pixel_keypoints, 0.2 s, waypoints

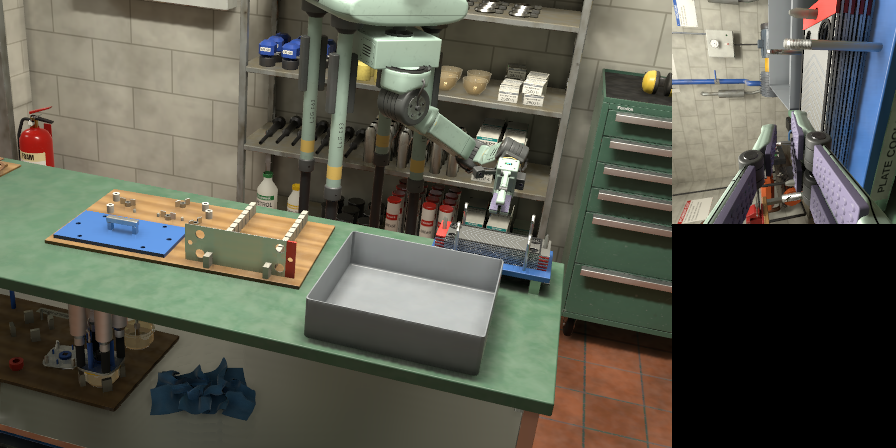R 394 -47 1915, -29 57 -77, -2 80 60, 13. Base. Camera 870, 7 -91 -42

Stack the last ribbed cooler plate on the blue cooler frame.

R665409476660446478656464482 B500500500
